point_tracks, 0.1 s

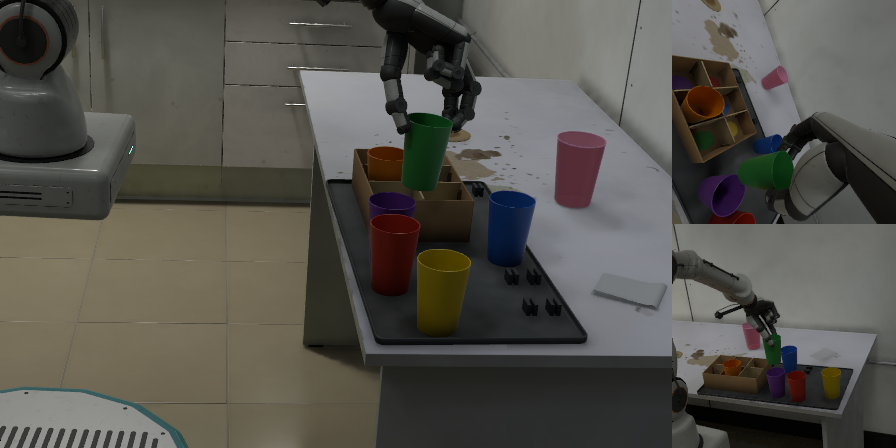R 139 -156 1691, 7 100 -1, 88 -5 48, 63, tips 22 24 177, 34 108 178, 8 108 177, -15 61 80, -31 59 73. Camera 739, 6 -92 -39
0: (421.5, 40.2, 1.692)
1: (403.6, 119.7, 1.671)
2: (449.7, 119.1, 1.710)
3: (0.022, 0.024, 0.177)
4: (0.034, 0.108, 0.178)
5: (0.008, 0.108, 0.177)
6: (-0.015, 0.061, 0.080)
7: (-0.031, 0.059, 0.073)

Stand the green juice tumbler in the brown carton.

0: (410.8, 35.7, 1.729)
1: (397.1, 113.4, 1.712)
2: (435.6, 112.7, 1.741)
3: (0.022, 0.033, 0.175)
4: (0.034, 0.104, 0.178)
5: (0.009, 0.103, 0.176)
6: (-0.015, 0.061, 0.079)
7: (-0.030, 0.058, 0.073)
